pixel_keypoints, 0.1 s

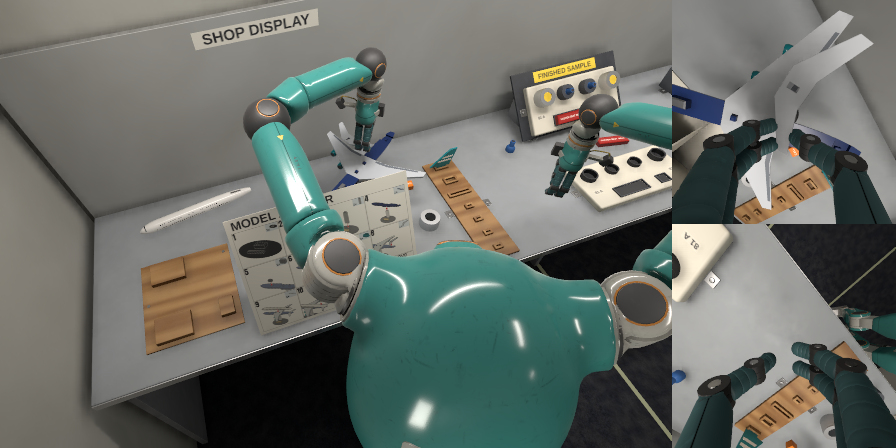R 566 -98 1051, 3 60 80, -35 75 -56, 17, tips 0 -17 145, 12 16 147, -12 17 146. L 82 -223 1113, 1 61 79, 33 -75 57, 10, tips 0 13 144, 12 -14 146, -12 -13 146. Base. Camera 930, -3 -60 -80

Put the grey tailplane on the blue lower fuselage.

R736391500716433502715452498t500500500i500500500m500500500 L550315515546366511545373516t500469481i500531483m500527485 B500500500
